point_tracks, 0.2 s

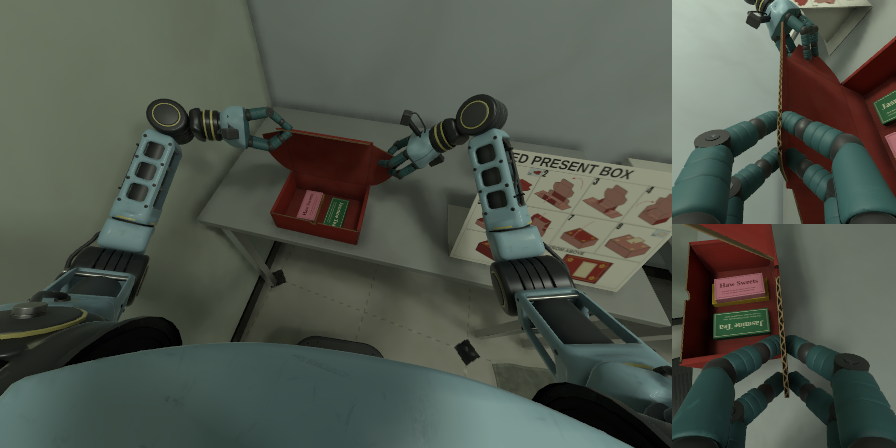R 135 -152 581, -59 19 79, 38 -79 48, 0, tips 19 -6 131, 19 6 130, -19 9 131, -19 -4 130. L -118 -217 521, 94 -7 34, -12 85 51, 0, tips 19 3 129, 19 -9 130, -19 -6 130, -19 7 130. Base. Head 8 58. Camera 1373, 0 -53 -85
0: (429.5, 142.6, 0.487)
1: (385.9, 167.1, 0.577)
2: (388.0, 162.0, 0.586)
3: (0.019, -0.006, 0.131)
4: (0.019, 0.006, 0.130)
5: (-0.019, 0.009, 0.131)
6: (-0.019, -0.004, 0.130)
10: (227.3, 125.9, 0.481)
11: (284.1, 134.2, 0.526)
12: (284.1, 125.0, 0.516)
13: (0.019, 0.003, 0.129)
14: (0.019, -0.009, 0.130)
15: (-0.019, -0.006, 0.130)
16: (-0.019, 0.007, 0.130)
base: (0.000, 0.000, 0.000)
head: (0.141, 1.010)

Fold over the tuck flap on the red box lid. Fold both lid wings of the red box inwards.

0: (429.7, 142.3, 0.487)
1: (386.0, 166.8, 0.576)
2: (388.1, 161.7, 0.586)
3: (0.019, 0.019, 0.114)
4: (0.019, -0.027, 0.105)
5: (-0.019, -0.026, 0.106)
6: (-0.019, 0.027, 0.106)
10: (230.0, 138.9, 0.499)
11: (284.7, 140.0, 0.539)
12: (284.0, 131.6, 0.525)
13: (0.018, -0.016, 0.117)
14: (0.019, 0.027, 0.105)
15: (-0.019, 0.027, 0.106)
16: (-0.019, -0.027, 0.105)
